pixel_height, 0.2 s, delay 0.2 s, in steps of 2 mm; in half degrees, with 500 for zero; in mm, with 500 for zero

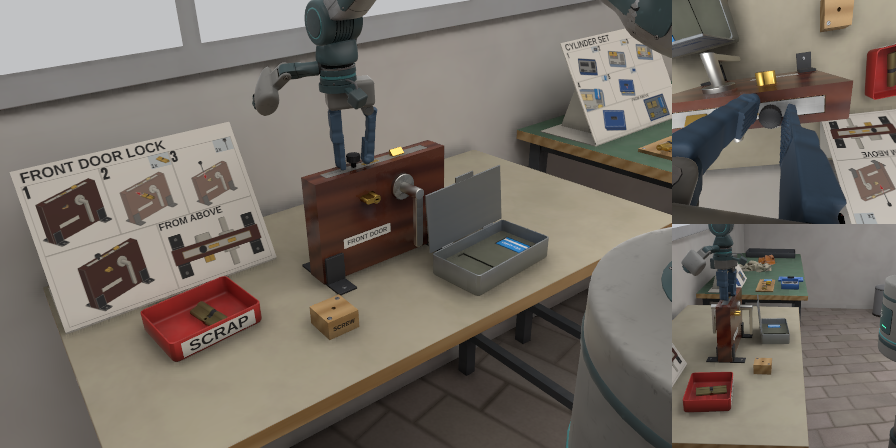R -10 374 1023, 1 100 0, -99 1 -15, 31. Camera 1379, -3 44 90, 100 7 0

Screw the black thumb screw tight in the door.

R349162502499384501500
